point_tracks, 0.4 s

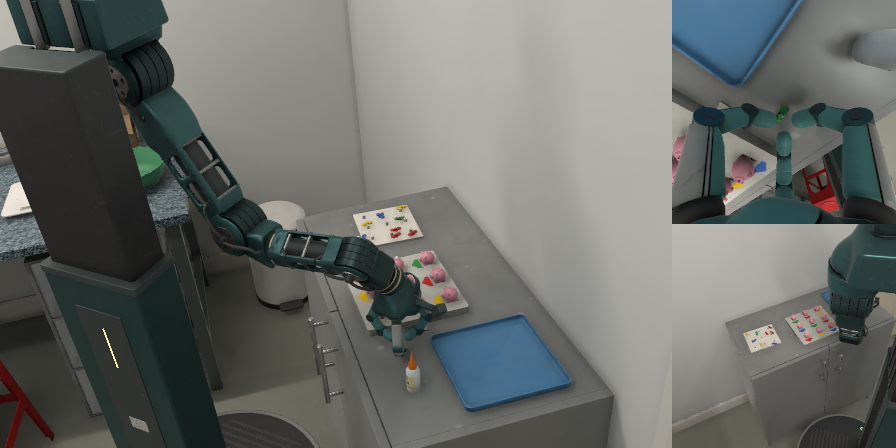R 125 233 1351, 11 84 53, -91 30 -29, 21, tips 0 -19 136, 16 9 136, -16 9 136. Base. Camera 943, -11 -84 -53
0: (395.2, 294.2, 1.287)
1: (408.1, 338.8, 1.357)
2: (389.7, 346.2, 1.345)
3: (0.000, -0.019, 0.136)
4: (0.016, 0.009, 0.136)
5: (-0.016, 0.009, 0.136)
base: (0.000, 0.000, 0.000)

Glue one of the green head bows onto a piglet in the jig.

0: (396.0, 300.8, 1.295)
1: (408.6, 344.8, 1.365)
2: (390.6, 352.3, 1.353)
4: (0.016, 0.010, 0.136)
5: (-0.016, 0.010, 0.136)
